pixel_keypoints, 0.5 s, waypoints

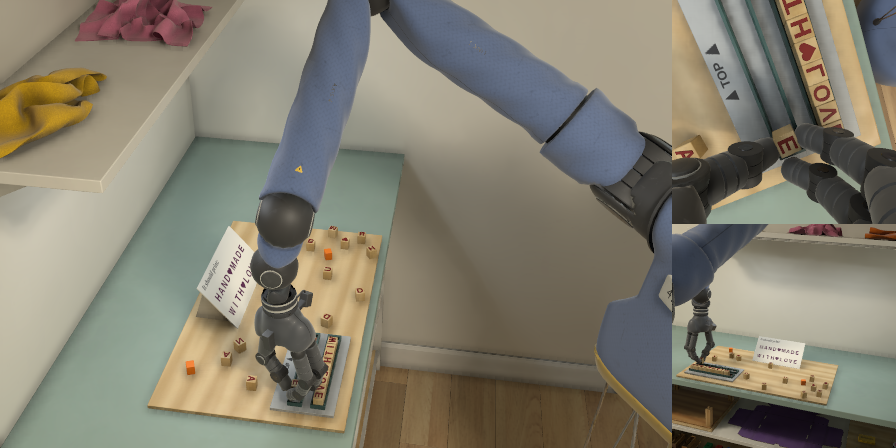R -77 285 1464, 8 83 56, 83 25 -49, 5, tips 0 -15 176, 15 18 178, -15 9 176. Base. Camera 1920, 1 -82 -57

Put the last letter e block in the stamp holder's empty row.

R447669499451742498460748500t500505498i500489496m500501500 B500500500
